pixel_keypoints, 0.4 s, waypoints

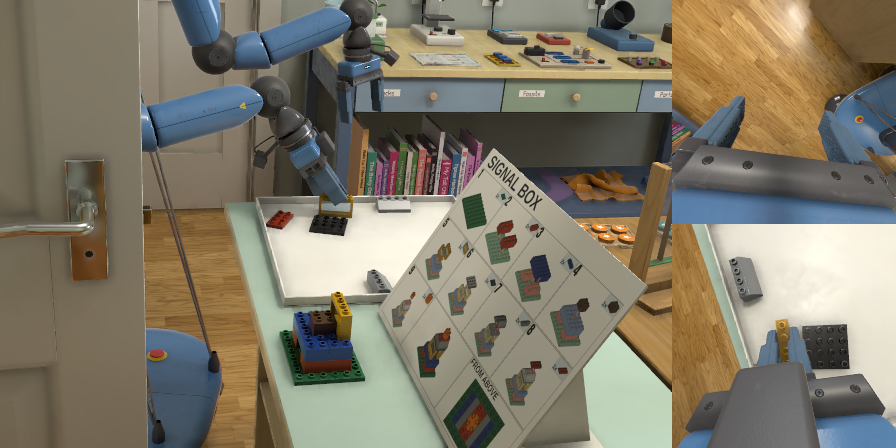R 3 -55 1658, 54 77 34, 0 41 -91, 15. L 60 -258 2040, 7 91 41, -70 34 -62, 94. Base. Camera 673, 7 -91 -41

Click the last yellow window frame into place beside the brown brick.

R465364494502438490502445498 L522255500
